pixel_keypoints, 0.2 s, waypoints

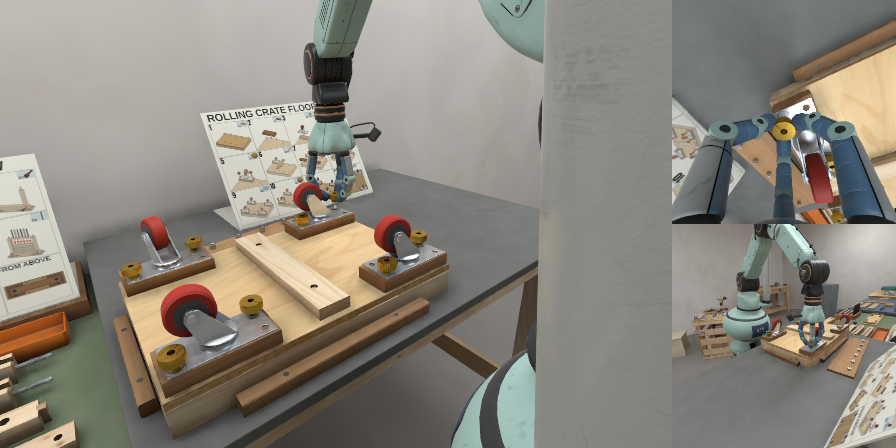R -3 -64 788, 5 92 38, -34 38 -86, 22, tips 0 -19 146, 17 10 146, -17 9 146. Base. Camera 352, -5 -92 -39

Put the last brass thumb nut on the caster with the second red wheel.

R494372503500454495495461511t500508497i490494495m510495495 B500500500
